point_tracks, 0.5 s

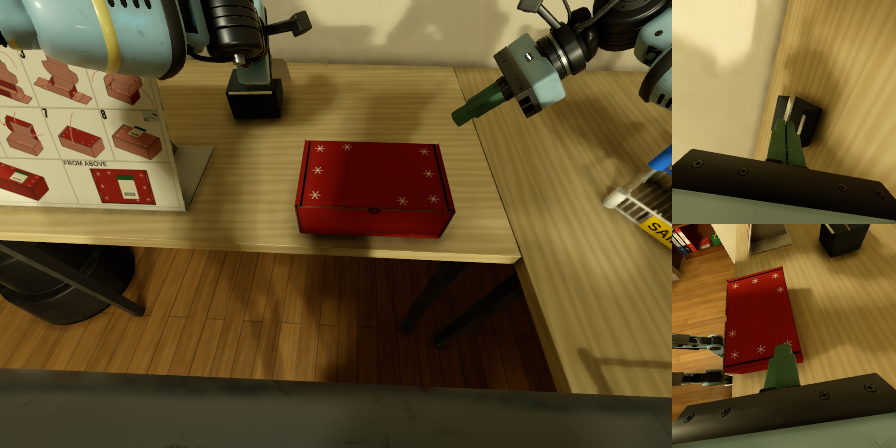R 206 -177 459, -69 37 62, 4 -83 55, 0. L -137 -320 541, -2 -34 94, 2 94 34, 0. Base. Head 2 56. Camera 1242, 0 -56 -83
0: (544.8, 61.7, 0.385)
1: (461.6, 118.9, 0.454)
2: (459.1, 111.4, 0.465)
10: (247.6, 40.7, 0.428)
11: (264.9, 63.5, 0.544)
12: (263.8, 51.6, 0.538)
base: (0.000, 0.000, 0.000)
head: (0.039, 0.971)

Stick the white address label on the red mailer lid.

0: (552.0, 69.2, 0.374)
1: (465.7, 126.8, 0.442)
2: (462.9, 118.7, 0.454)
10: (302.5, 76.9, 0.369)
11: (310.6, 91.4, 0.484)
12: (310.1, 78.5, 0.476)
